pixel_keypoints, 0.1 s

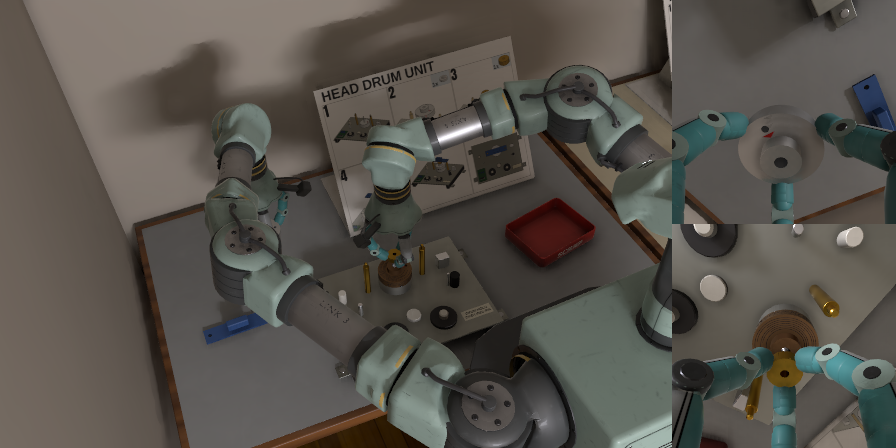R 104 52 1265, 8 69 72, -39 -64 66, 20, tips 0 -17 146, 15 9 146, -16 10 147. L -132 13 1318, 9 69 72, 33 66 -68, 56, tips 0 34 146, 31 -19 147, -32 -20 146. Base. Camera 1066, -9 -69 -72

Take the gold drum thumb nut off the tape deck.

R577454479581535485574521477t500509496i488493493m513492494 L417438499433526503424493496t500489497i480507494m519508494 B500500500
